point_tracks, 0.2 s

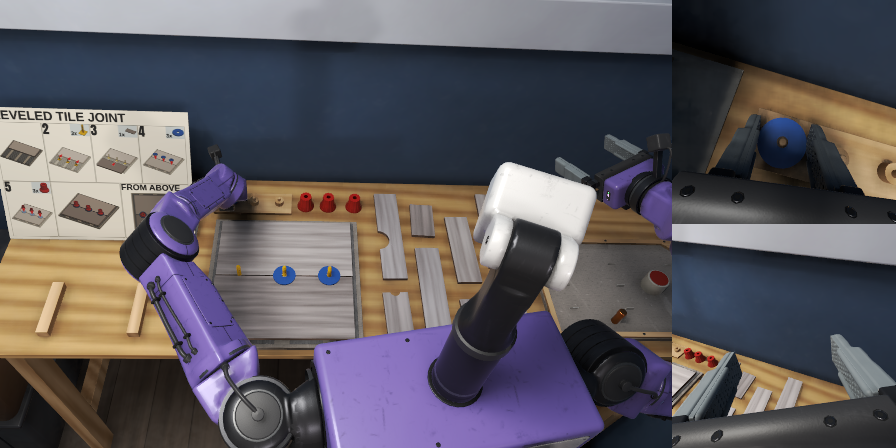R 447 -122 972, -35 -53 77, 90 -41 13, 94. L -264 -72 1338, -14 3 99, 99 -7 14, 49. Base. Camera 1048, 6 -62 -78
0: (638.1, 186.7, 0.880)
1: (558.5, 167.0, 0.965)
2: (612.4, 142.0, 0.980)
10: (224.1, 189.2, 1.220)
11: (241.5, 192.7, 1.343)
12: (213.1, 194.5, 1.334)
base: (0.000, 0.000, 0.000)

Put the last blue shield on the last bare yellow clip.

10: (223.4, 185.1, 1.191)
11: (240.0, 189.2, 1.314)
12: (213.5, 190.8, 1.306)
